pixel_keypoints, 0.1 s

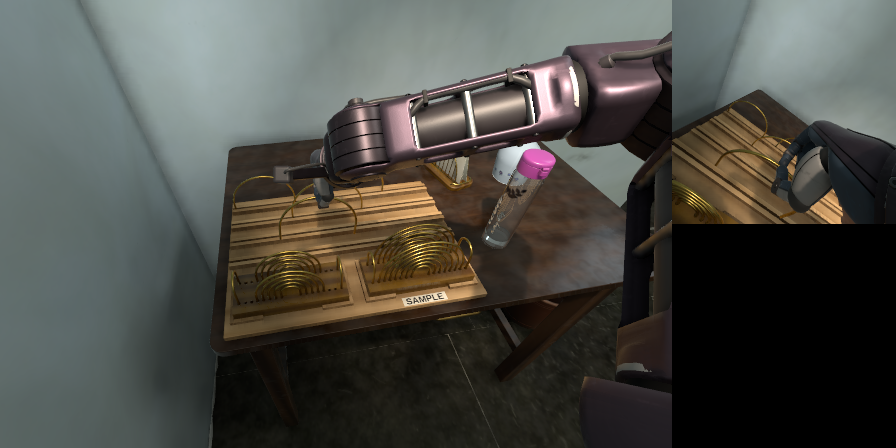R -26 -40 502, -14 64 76, -17 -77 62, 0, tips 15 32 90, 16 42 91, 6 36 53, -8 34 49, -18 34 44. Base. Head -12 46. Camera 1245, 0 -70 -72

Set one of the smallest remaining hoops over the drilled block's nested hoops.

R460370414458480428456465430t502511494i502491493m500501499r500501499l500500500 B500500500 E500500
